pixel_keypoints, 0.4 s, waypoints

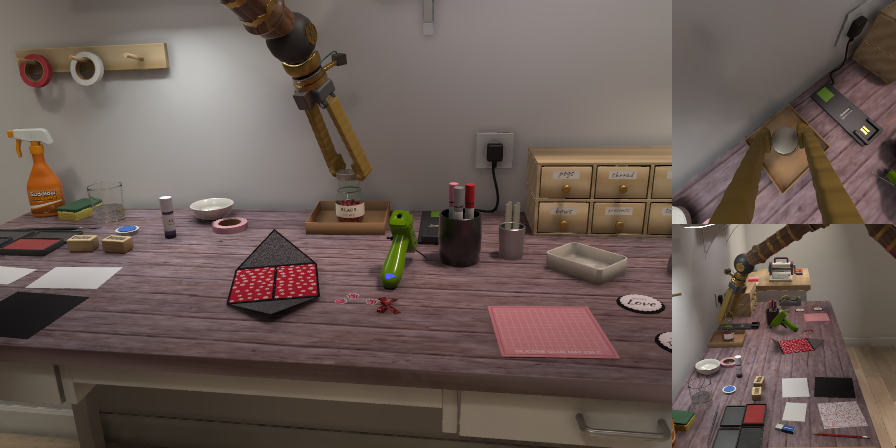R 30 -126 1327, 36 72 60, 74 18 -65, 52. Camera 422, -5 -95 -31

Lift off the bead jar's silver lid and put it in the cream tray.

R501310473509378472531381478
